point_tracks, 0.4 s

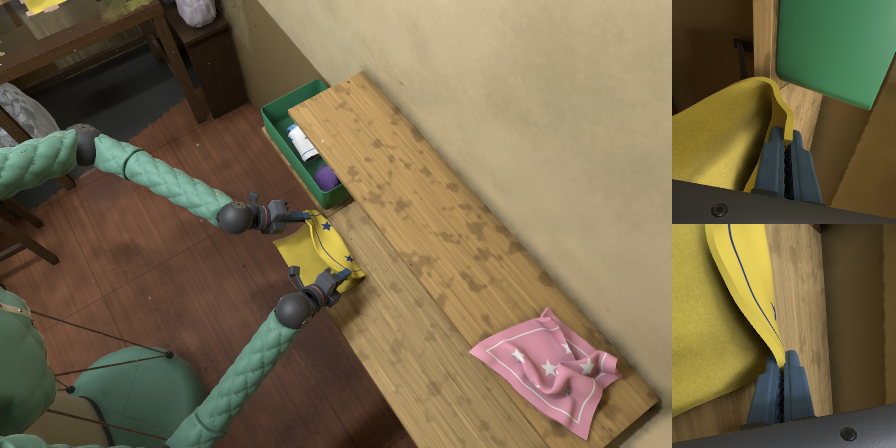R 26 136 1307, 60 -36 71, 32 -71 -63, 3. L -89 -19 1384, 84 -1 54, 46 -51 -73, 3. Base. Camera 2079, -2 -43 -90
0: (316.4, 293.7, 1.221)
1: (343.0, 276.0, 1.314)
2: (345.9, 270.5, 1.300)
10: (265.5, 216.5, 1.319)
11: (305.6, 214.2, 1.376)
12: (302.3, 218.4, 1.393)
base: (0.000, 0.000, 0.000)

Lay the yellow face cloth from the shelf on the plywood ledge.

0: (306.8, 300.8, 1.227)
1: (334.2, 282.3, 1.319)
2: (336.9, 277.0, 1.304)
10: (259.2, 226.9, 1.320)
11: (299.7, 224.0, 1.376)
12: (296.6, 228.0, 1.392)
